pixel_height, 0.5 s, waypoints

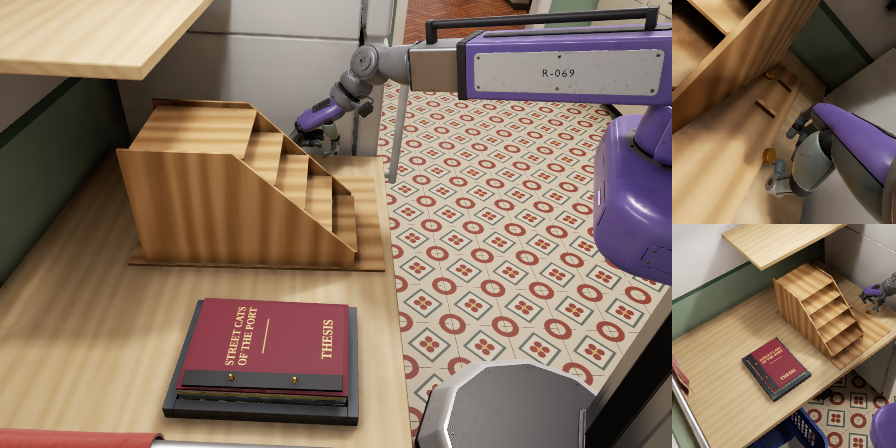R -26 532 905, 0 100 0, -100 0 -4, 17, tips 17 22 105, 17 73 105, 7 36 87, -9 31 78, -18 32 70. Base. Camera 576, 3 62 79, 100 -4 0

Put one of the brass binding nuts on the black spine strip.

R312175000500500500501t500500500i500500500m500500500r500500499l500500501
